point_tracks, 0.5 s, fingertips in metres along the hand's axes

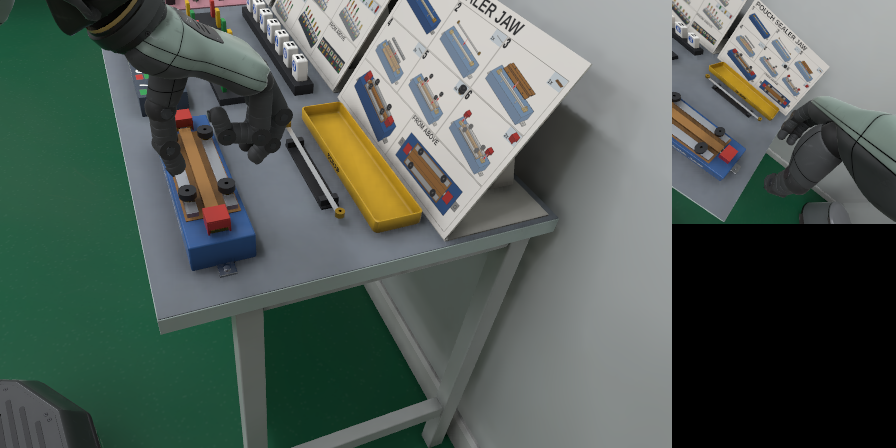R -122 -78 576, -7 73 68, 88 -27 38, 62, tips 20 10 149, 30 90 150, 8 92 150, -14 48 80. Base. Camera 1361, 7 -73 -68
0: (209.4, 38.3, 0.494)
1: (179.5, 157.2, 0.560)
2: (255.6, 140.2, 0.591)
3 thumb: (0.020, 0.010, 0.149)
4 index: (0.030, 0.090, 0.150)
5 middle: (0.008, 0.092, 0.150)
6 ring: (-0.014, 0.048, 0.080)
base: (0.000, 0.000, 0.000)

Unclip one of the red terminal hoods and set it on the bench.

0: (204.8, 58.7, 0.528)
1: (184.1, 166.3, 0.598)
2: (243.3, 154.2, 0.621)
3 thumb: (0.020, 0.019, 0.149)
4 index: (0.031, 0.087, 0.150)
5 middle: (0.008, 0.087, 0.150)
6 ring: (-0.013, 0.048, 0.080)
